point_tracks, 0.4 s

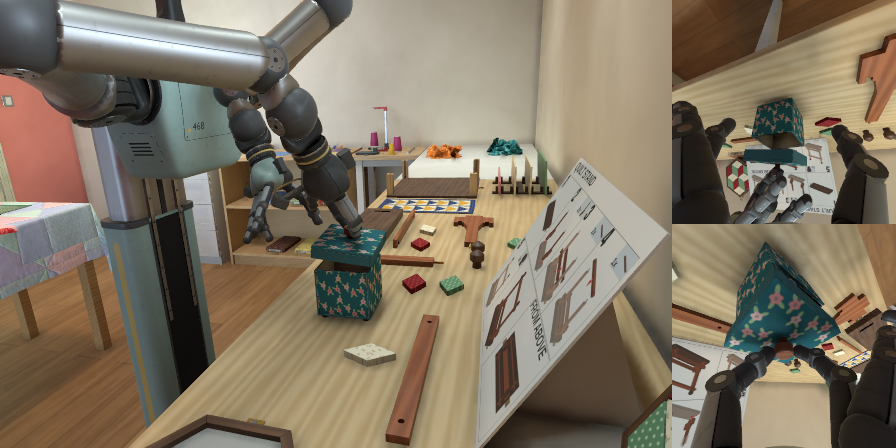R 23 3 808, 38 72 59, -46 -40 79, 20, tips 0 -19 145, 23 99 132, 0 18 146, -23 99 133. L -89 4 934, 42 90 -10, 69 -25 68, 113, tips 0 67 145, 23 -98 133, 0 -64 147, -23 -103 129. Camera 397, -6 -96 -28
0: (321.1, 171.9, 0.737)
1: (353.4, 229.4, 0.792)
2: (342.6, 220.3, 0.824)
3: (0.000, -0.019, 0.145)
4: (0.023, 0.099, 0.132)
5: (0.000, 0.018, 0.146)
6: (-0.023, 0.099, 0.133)
10: (268.1, 172.7, 0.945)
11: (315.1, 217.1, 0.979)
12: (266.0, 233.4, 0.889)
13: (0.000, 0.067, 0.145)
14: (0.023, -0.098, 0.133)
15: (0.000, -0.064, 0.147)
16: (-0.023, -0.103, 0.129)

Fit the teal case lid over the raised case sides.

0: (320.9, 181.8, 0.745)
1: (353.3, 237.5, 0.800)
2: (343.5, 229.0, 0.829)
3: (0.000, -0.018, 0.144)
5: (0.000, 0.016, 0.147)
6: (-0.023, 0.101, 0.131)
10: (267.9, 172.7, 0.945)
11: (315.1, 217.0, 0.979)
12: (265.6, 233.4, 0.888)
14: (0.023, -0.101, 0.130)
15: (0.000, -0.065, 0.147)
16: (-0.023, -0.102, 0.129)
